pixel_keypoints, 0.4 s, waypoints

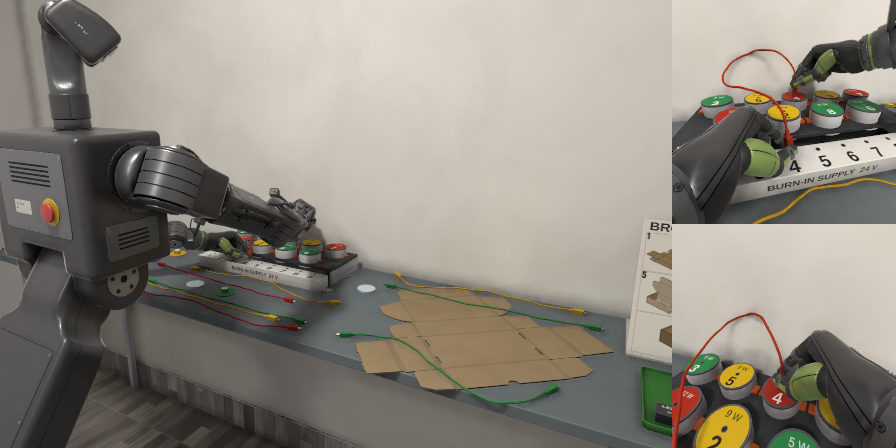R -154 17 1595, -47 57 67, 44 -51 74, 0, tips 20 44 123, 16 57 126, 6 45 63, -10 43 56, -21 41 51. L -277 104 1518, 71 69 12, -38 52 -76, 0, tips 25 -48 121, 15 -64 126, 6 -45 63, -10 -43 56, -22 -41 51. Base. Camera 1339, 0 -97 -26

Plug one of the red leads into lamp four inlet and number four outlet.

R468485502450522498454515503t497513494i503481492m500500499r500499500l500500501 L382512500407557497412549502t498473484i509543478m500500500r500501500l500500500 B500500500
